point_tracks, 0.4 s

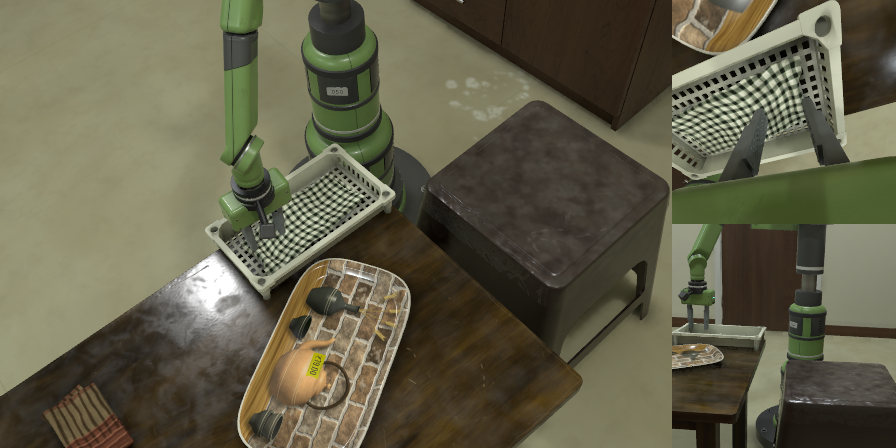R -122 24 1344, 8 57 81, -83 49 -26, 46. Camera 1648, -9 -57 -81
0: (254.1, 195.7, 1.247)
1: (281.6, 227.6, 1.353)
2: (249.7, 246.2, 1.336)

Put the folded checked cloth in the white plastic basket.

0: (256.6, 143.8, 1.210)
1: (289.0, 178.5, 1.318)
2: (248.4, 201.7, 1.297)
